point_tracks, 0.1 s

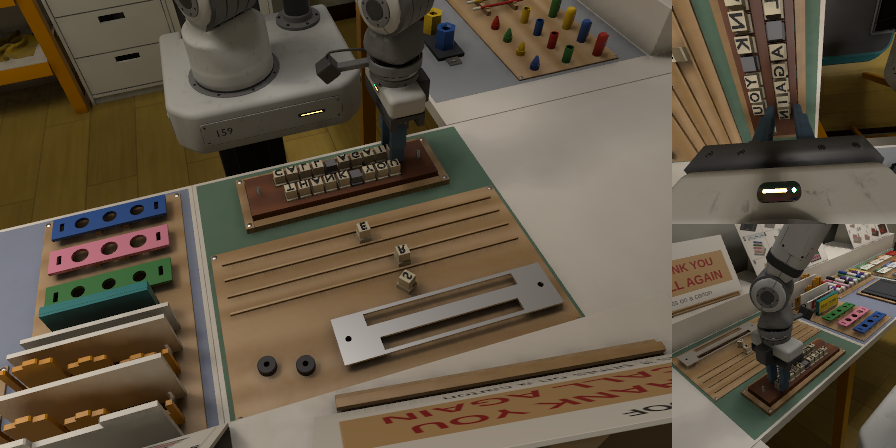R 83 -114 771, 7 65 75, -26 -72 65, 26. Camera 1349, -6 -65 -75
0: (393.1, 74.0, 0.680)
1: (396.9, 154.9, 0.756)
2: (386.6, 135.5, 0.786)

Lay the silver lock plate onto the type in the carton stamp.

0: (393.5, 66.0, 0.671)
1: (397.3, 148.6, 0.747)
2: (386.8, 129.2, 0.776)
